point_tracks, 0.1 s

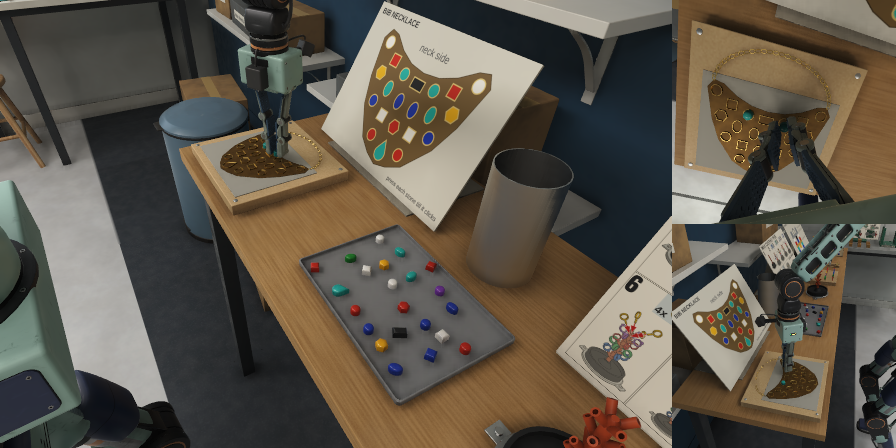R -115 -156 864, -2 77 64, 87 33 -37, 13. Base. Camera 489, 2 -77 -63
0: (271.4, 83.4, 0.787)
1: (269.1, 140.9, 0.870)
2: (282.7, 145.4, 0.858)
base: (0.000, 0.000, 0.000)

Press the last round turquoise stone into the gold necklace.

0: (271.7, 87.3, 0.792)
1: (271.9, 145.0, 0.872)
2: (280.4, 147.8, 0.865)
